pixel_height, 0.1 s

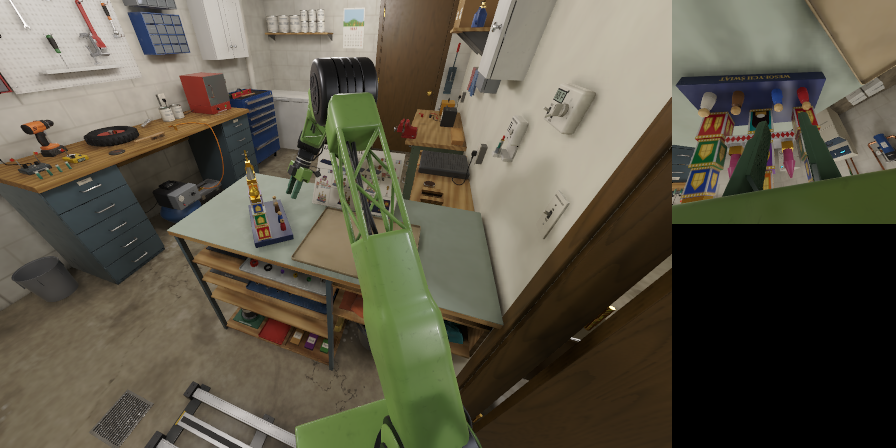R -195 539 889, -39 88 -27, 58 0 -81, 36. Base. Head -14 38. Camera 691, 0 61 79, 100 0 0

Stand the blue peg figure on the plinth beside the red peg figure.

R292192164500500500534 B500500500 E500500
